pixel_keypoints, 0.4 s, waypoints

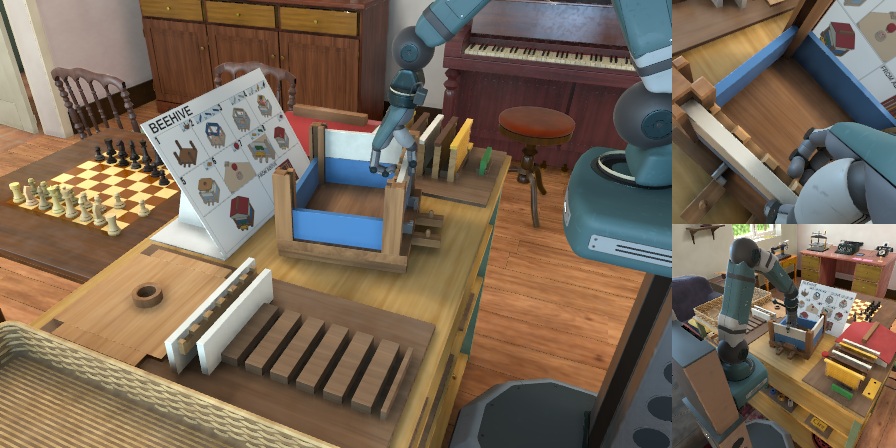R 145 -104 1034, 51 78 36, -83 34 44, 14, tips 16 44 121, 23 71 96, 5 74 102. Base. Camera 611, 0 -85 -53

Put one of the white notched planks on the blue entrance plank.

R543344500583413496560428503t499482505i500499500m500499500 B500500500
